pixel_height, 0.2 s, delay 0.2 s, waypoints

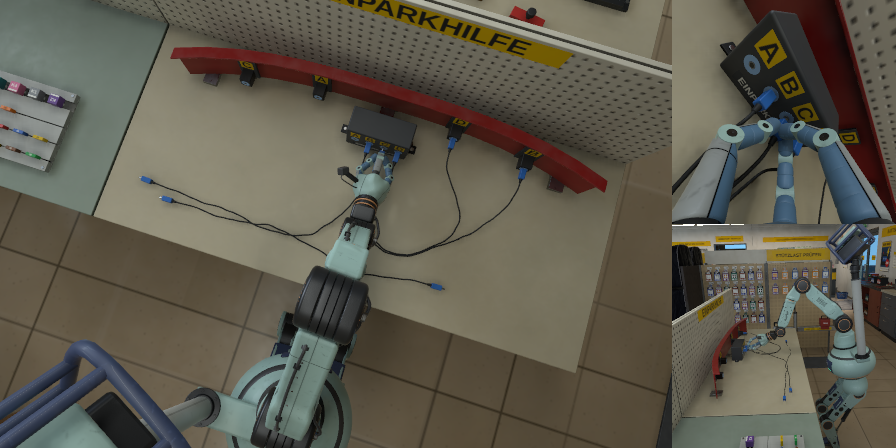R 118 1130 329, 27 43 86, 89 -45 -6, 3, tips 0 -13 146, 1 1 143, -11 9 146. Base. Camera 1193, 0 99 13, 100 0 0

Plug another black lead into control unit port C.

R380154063500498500497t500514492i489494493m517486488 B500500501
